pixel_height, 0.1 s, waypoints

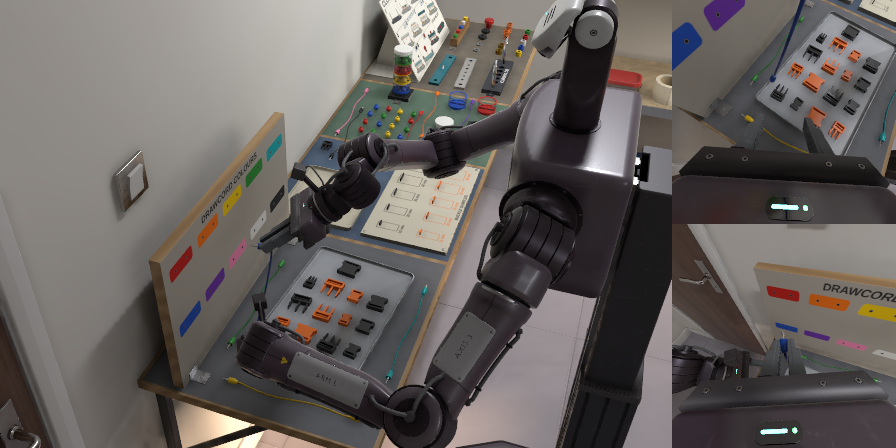R -131 947 1126, -80 60 -5, -5 1 100, 10. L -137 1165 1053, -7 76 65, 99 0 11, 56. Base. Camera 1276, 0 63 78, 100 0 0

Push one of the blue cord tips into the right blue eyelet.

R267242328500501500490 L278354087501491501500 B500500500
